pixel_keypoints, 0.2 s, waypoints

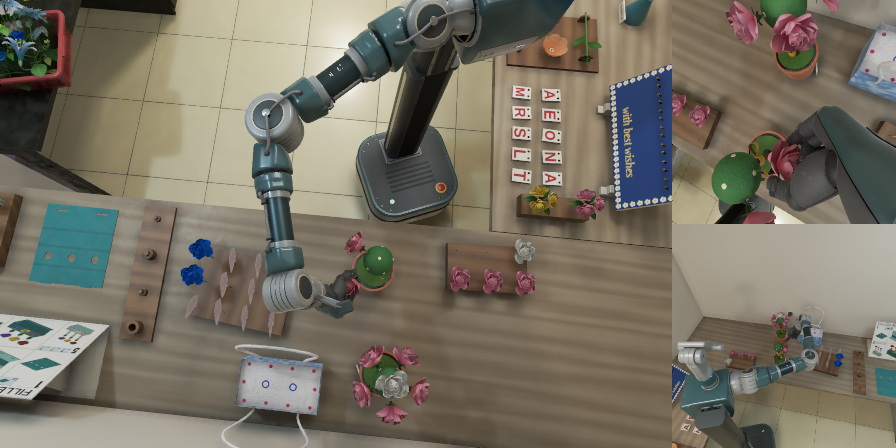R 38 128 963, 52 -44 73, 8 88 48, 14, tips 15 26 124, 15 64 125, 6 44 67, -10 41 60, -21 40 55. Base. Camera 1238, 0 -22 -97

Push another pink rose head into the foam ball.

R489631500518578504518589497t500503499i501495499m500500500r500500499l500500500 B500500500
